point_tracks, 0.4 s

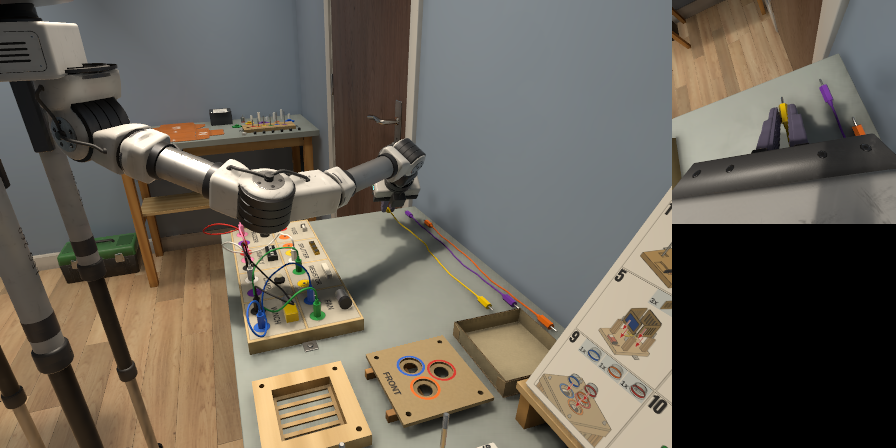R 139 -46 1122, -7 45 89, 99 -8 12, 12. Base. Camera 1285, -3 -90 -43
0: (396.2, 181.7, 1.015)
1: (381.3, 206.4, 1.120)
2: (393.0, 205.5, 1.123)
base: (0.000, 0.000, 0.000)

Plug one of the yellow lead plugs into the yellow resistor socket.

0: (377.4, 165.5, 0.960)
1: (371.0, 202.0, 1.050)
2: (379.1, 201.9, 1.050)
